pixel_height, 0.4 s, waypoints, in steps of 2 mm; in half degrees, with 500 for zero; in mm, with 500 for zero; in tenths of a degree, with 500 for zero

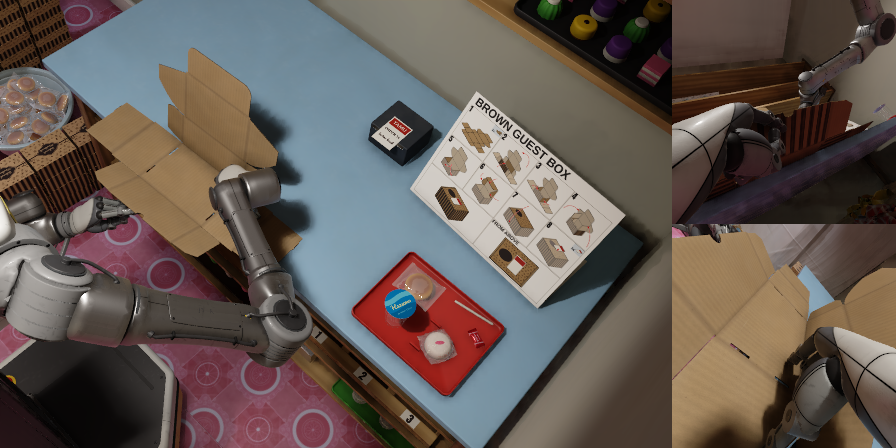R -125 1399 874, 11 98 14, -71 -2 71, 74, tips 9 -12 133, 16 110 135, 6 47 80, -11 43 71. L -368 1447 835, 94 31 16, -31 95 -6, 0, tips 27 -85 102, 31 -116 132, 5 -44 70, -10 -41 64. Base. Camera 2213, 7 86 50, 100 -8 0

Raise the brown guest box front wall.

R236201404500501501498t501505501i502504499m500500500r500500500 L132209398496503521500t500499499i499495498m500500500r500500500 B500500500
